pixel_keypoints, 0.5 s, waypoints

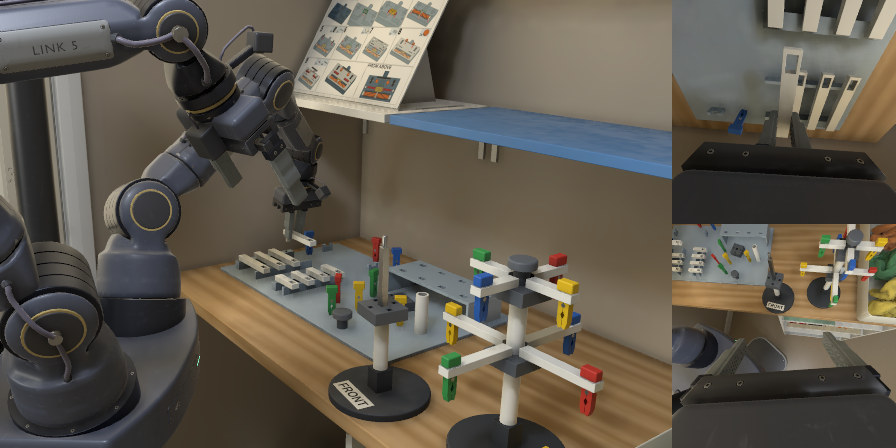R -89 -49 862, 37 70 61, 72 20 -66, 110. L -104 22 1738, -14 89 43, -81 15 -57, 17. Base. Camera 597, 2 -96 -28

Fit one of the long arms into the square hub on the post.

R379322498393427498463454498 L457435370445512375458510373 B500500500
